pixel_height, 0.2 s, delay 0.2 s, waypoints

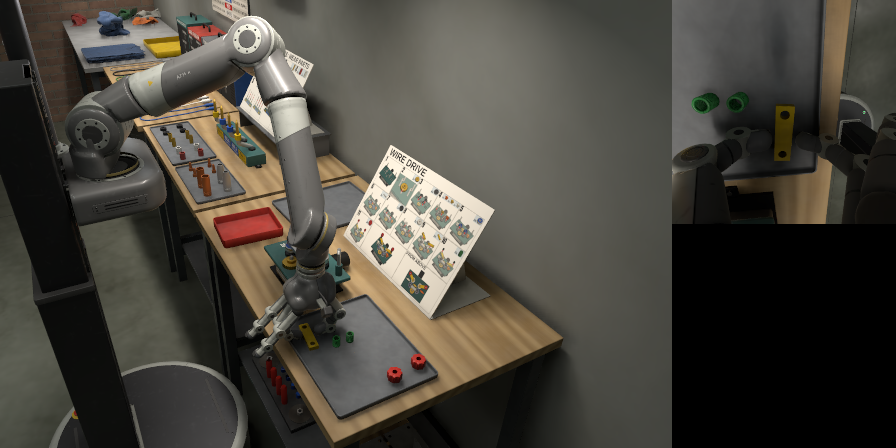R -56 849 907, -5 100 -2, -93 -5 -36, 27, tips 0 -26 158, 30 123 159, 0 24 160, -30 124 157. Base. Camera 863, 0 52 85, 100 -1 0

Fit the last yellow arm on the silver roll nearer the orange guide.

R307334015500500500487t500506500i500502499m500492500r500499500 B500500500
